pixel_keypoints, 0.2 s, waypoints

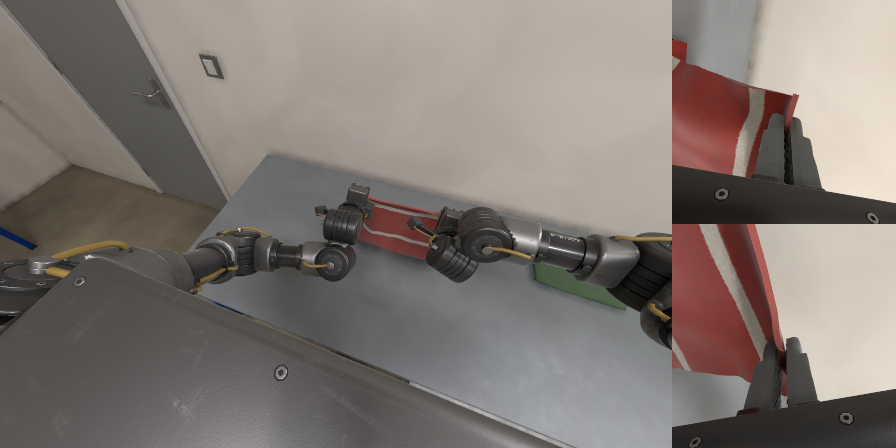R 295 -23 654, 31 -45 84, 14 -85 -50, 7. L 81 -86 700, 31 -44 84, 15 -85 -50, 3. Base. Head 20 54. Camera 1626, 0 -58 -81

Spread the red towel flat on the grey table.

R596569532593536528598522521 L508528528519494525519499519 B500500500 E499500
